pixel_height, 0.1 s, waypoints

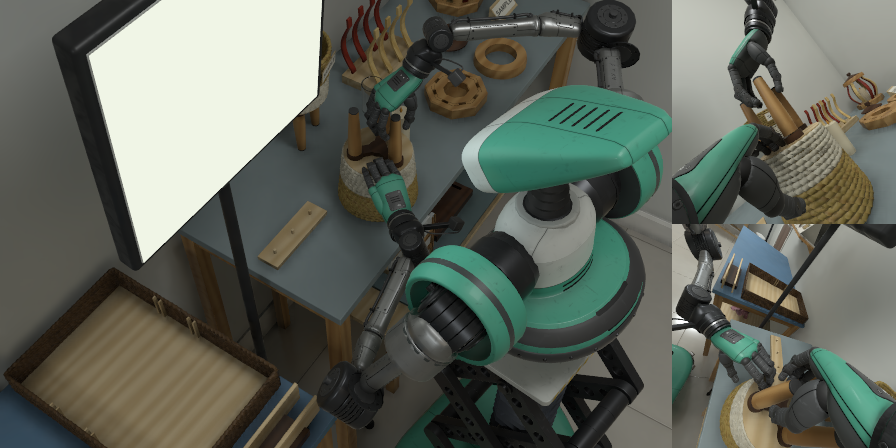R 71 1263 1248, 1 100 0, -88 1 -47, 37, tips 15 21 125, 21 72 125, 4 73 125, -12 73 121, -28 75 109. L 54 1391 1206, -17 65 74, 23 76 -61, 78, tips 15 0 124, 21 -93 125, 4 -93 125, -12 -94 121, -28 -95 107. Base. Camera 1506, -3 78 62, 100 4 0

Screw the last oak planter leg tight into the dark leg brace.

R394128242498425500501t500500499i500501500m500501499l500500500 L387186109498501499486t500500501i500501501m500512499r500501500 B500500500
